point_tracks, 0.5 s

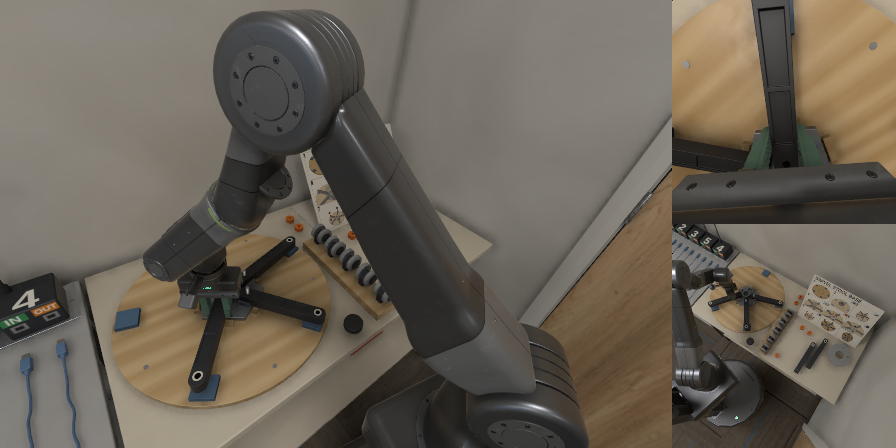R -258 192 672, -9 79 61, -99 -4 -9, 29. Base. Camera 641, 9 -79 -61
0: (208.6, 272.6, 0.599)
1: (229.2, 310.3, 0.674)
2: (206.1, 310.1, 0.670)
base: (0.000, 0.000, 0.000)

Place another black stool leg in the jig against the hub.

0: (209.4, 277.2, 0.607)
1: (226.3, 314.1, 0.681)
2: (210.0, 314.0, 0.678)
